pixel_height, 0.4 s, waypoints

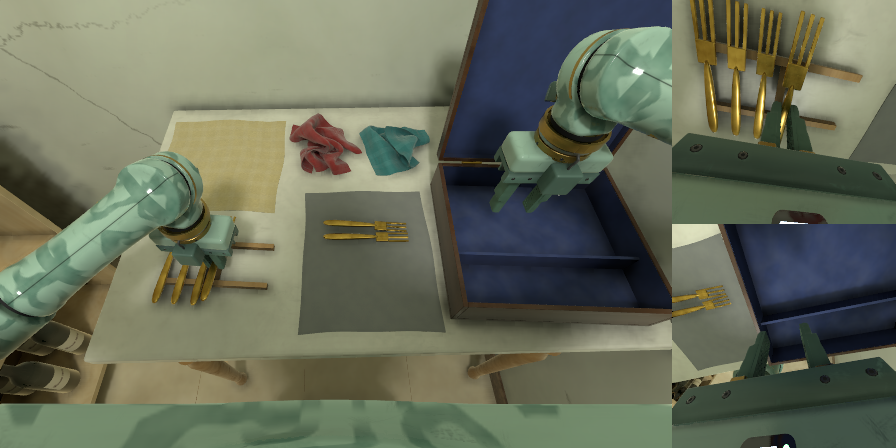R 268 396 285, 0 100 0, 100 0 -1, 40. L -213 520 247, -1 100 1, 100 1 -8, 9. Base. Head 0 58. Camera 565, 0 85 53, 100 0 0

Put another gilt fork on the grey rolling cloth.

R513202169 L221258045500528500498
